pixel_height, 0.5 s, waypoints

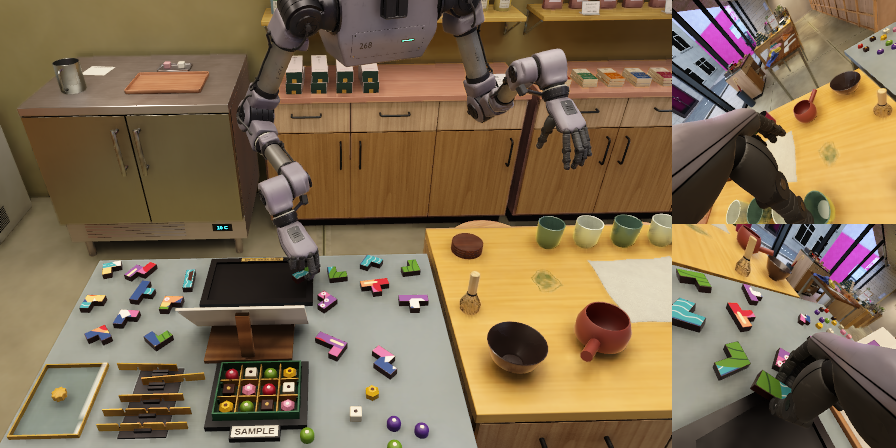R -86 899 1081, 0 100 0, 61 0 -79, 20, tips 15 27 124, 22 62 125, 5 63 125, -12 43 56, -28 40 50. L 553 642 1227, 0 100 0, -36 0 93, 96, tips 15 12 123, 26 -105 124, 5 -106 125, -16 -106 122, -40 -102 103. Base. Camera 953, -1 57 82, 100 1 0

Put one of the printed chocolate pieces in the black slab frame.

R280259054501544501485t501509498i500495499m500497499r500500500l500500500 L554153311500500500500 B500500500
